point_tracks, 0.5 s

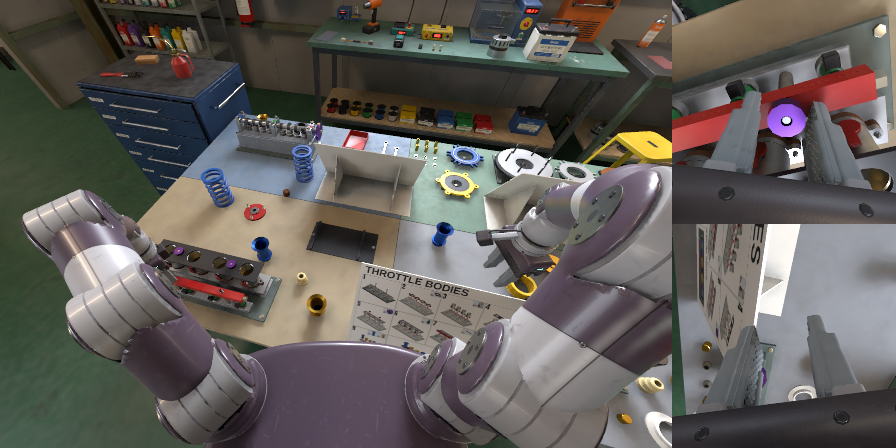R 366 111 587, -1 61 79, -12 -78 61, 38. L -517 159 790, -1 63 78, -74 -53 42, 37. Base. Head 0 52. Camera 1604, 0 -61 -79
0: (527.0, 242.6, 0.492)
1: (502.3, 283.5, 0.569)
2: (489.6, 260.8, 0.604)
10: (143.9, 253.8, 0.697)
11: (162.0, 269.2, 0.802)
12: (170.6, 280.6, 0.778)
base: (0.000, 0.000, 0.000)
head: (-0.001, 0.908)

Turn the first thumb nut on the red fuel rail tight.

0: (527.1, 242.6, 0.492)
1: (502.3, 283.5, 0.569)
2: (489.6, 260.8, 0.604)
10: (142.0, 254.1, 0.694)
11: (157.7, 271.6, 0.795)
12: (172.4, 277.8, 0.782)
base: (0.000, 0.000, 0.001)
head: (0.001, 0.908)
